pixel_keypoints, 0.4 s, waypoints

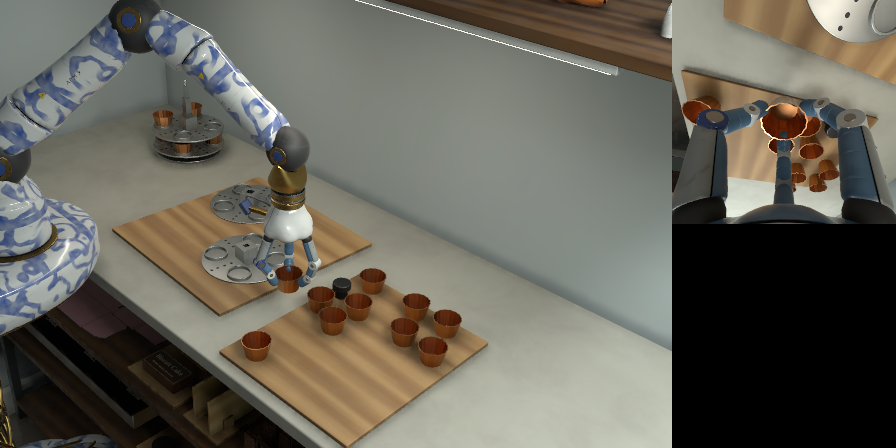R -87 92 1478, -3 87 50, 86 -23 45, 42, tips 0 -28 146, 25 14 146, -26 14 146. Base. Camera 917, 4 -86 -50

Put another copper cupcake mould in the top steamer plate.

R422426578413512575431500574t500510496i486492495m514492494 B500500500
